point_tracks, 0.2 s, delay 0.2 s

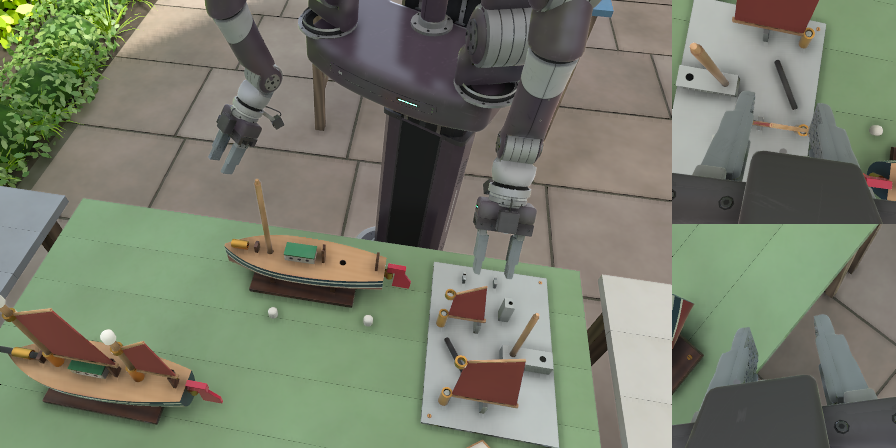R -262 -143 1198, -48 78 39, -61 -62 49, 47. L 283 79 937, -11 96 27, -98 -15 11, 45. Base. Camera 1028, 0 -61 -79
0: (242.6, 115.6, 1.151)
1: (228.3, 169.0, 1.181)
2: (213.7, 152.7, 1.214)
10: (505.7, 202.6, 0.905)
11: (473.9, 264.3, 0.940)
12: (510.7, 269.9, 0.933)
base: (0.000, 0.000, 0.000)

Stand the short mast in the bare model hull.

0: (242.6, 115.6, 1.151)
1: (228.4, 169.0, 1.181)
2: (213.8, 152.7, 1.214)
10: (532.5, 236.6, 0.912)
11: (509.7, 300.5, 0.944)
12: (545.4, 299.1, 0.945)
